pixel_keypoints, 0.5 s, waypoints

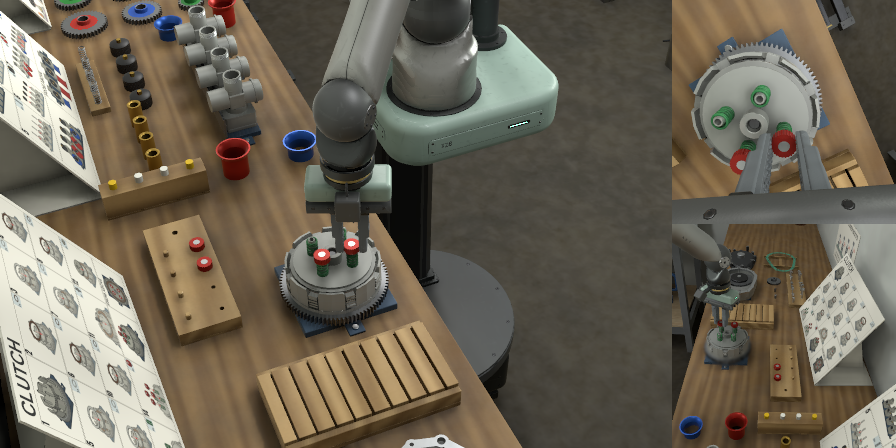R 21 25 1313, 5 73 68, 100 0 -7, 21. Base. Camera 1024, -5 -73 -68

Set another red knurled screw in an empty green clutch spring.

R511426500508522502521528498 B500500500
